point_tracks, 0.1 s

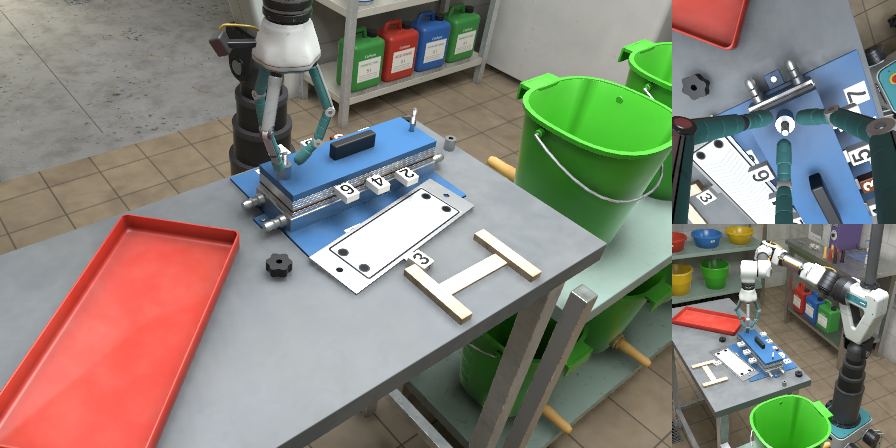R -73 -94 870, -7 77 63, 31 -58 75, 26, tips 0 -19 199, 17 10 199, -17 10 199. Base. Camera 587, 7 -77 -63
0: (285.1, 78.5, 0.795)
1: (277.3, 165.2, 0.853)
2: (289.7, 148.6, 0.888)
3: (0.000, -0.019, 0.199)
4: (0.017, 0.010, 0.199)
5: (-0.017, 0.010, 0.199)
base: (0.000, 0.000, 0.000)

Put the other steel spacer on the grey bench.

0: (284.6, 90.5, 0.806)
1: (277.9, 174.0, 0.867)
2: (288.4, 159.6, 0.897)
3: (0.000, -0.015, 0.199)
4: (0.014, 0.008, 0.199)
5: (-0.013, 0.008, 0.199)
